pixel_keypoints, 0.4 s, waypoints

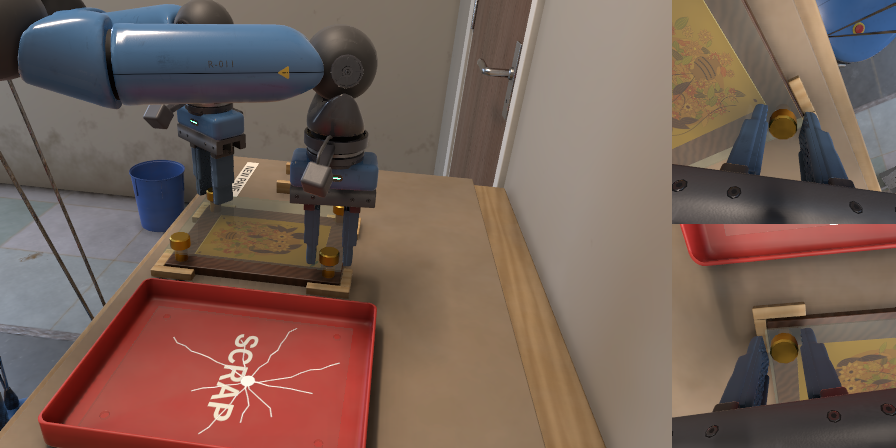R -8 33 648, -5 88 47, -100 -6 -1, 32. L -179 -50 785, -5 88 48, -72 -36 59, 32. Base. Camera 401, 5 -88 -47

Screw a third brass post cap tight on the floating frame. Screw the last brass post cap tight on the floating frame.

R497401499506528527478551472 L374329500360447476396447524 B500500500
